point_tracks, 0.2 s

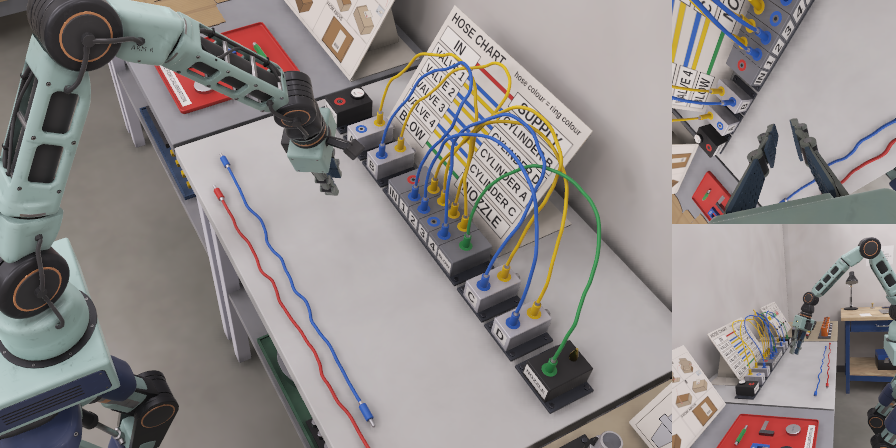R -8 -83 1387, 21 38 90, -15 92 -35, 24. Base. Camera 1121, 0 -65 -76
0: (315.9, 148.1, 1.279)
1: (332.5, 167.5, 1.395)
2: (328.8, 189.1, 1.379)
base: (0.000, 0.000, 0.000)

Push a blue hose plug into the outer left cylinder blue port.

0: (308.0, 144.5, 1.284)
1: (321.0, 163.3, 1.402)
2: (314.1, 184.6, 1.388)
